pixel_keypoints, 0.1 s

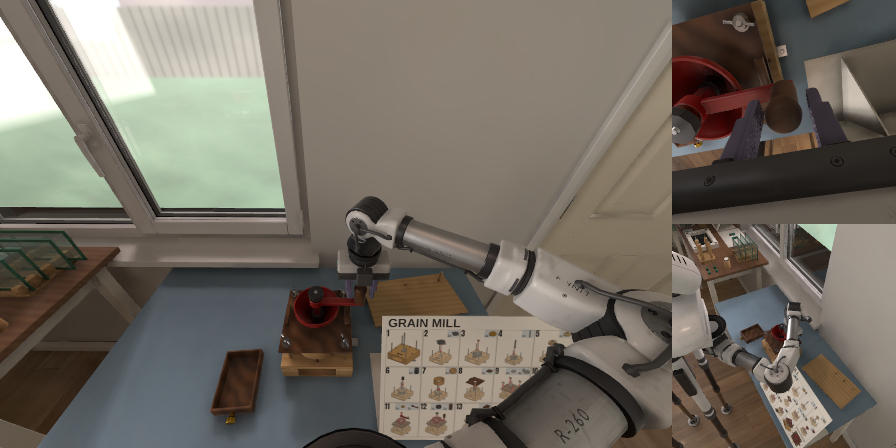R 60 168 574, 0 80 60, 100 0 -1, 43. Base. Camera 725, 0 -80 -60

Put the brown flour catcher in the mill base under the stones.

R527546495 B500500500
